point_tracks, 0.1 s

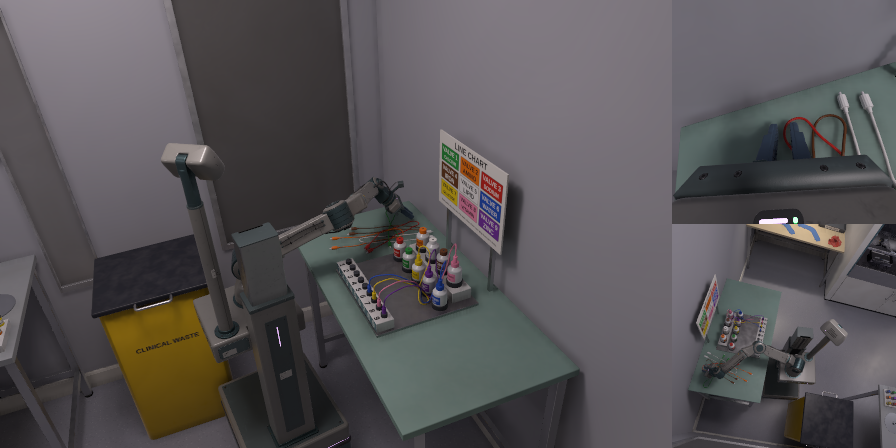R 327 -40 2399, 75 52 40, 10 52 -85, 17. Base. Camera 1295, -9 -85 -53
0: (389.8, 199.4, 2.350)
1: (408.3, 211.8, 2.414)
2: (410.1, 216.0, 2.383)
base: (0.000, 0.000, 0.000)

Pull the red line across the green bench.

0: (391.6, 202.3, 2.361)
1: (410.4, 214.6, 2.423)
2: (411.9, 218.9, 2.392)
